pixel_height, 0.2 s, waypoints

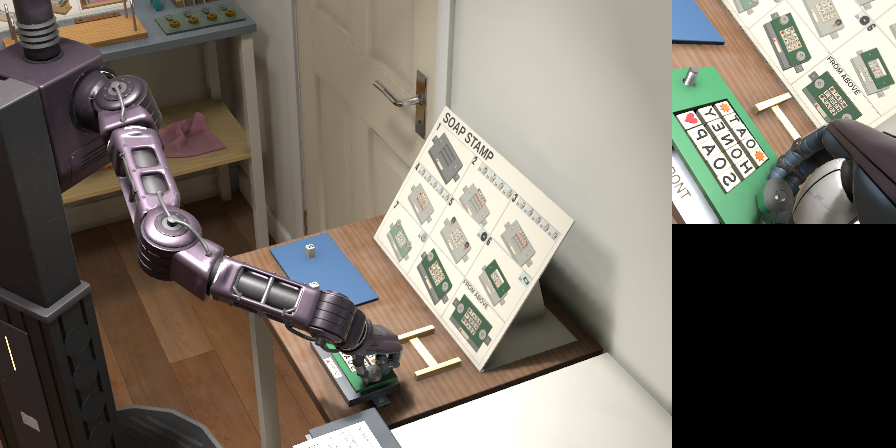R 33 1097 1160, 0 100 0, 75 0 66, 20, tips 9 21 104, 20 54 105, 3 54 105, -8 34 52, -17 33 47. Base. Camera 1140, -1 57 82, 100 3 0

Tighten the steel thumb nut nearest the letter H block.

R373370044500518500484t508535484i498481492m501482490r500500498l500500498 B500500500
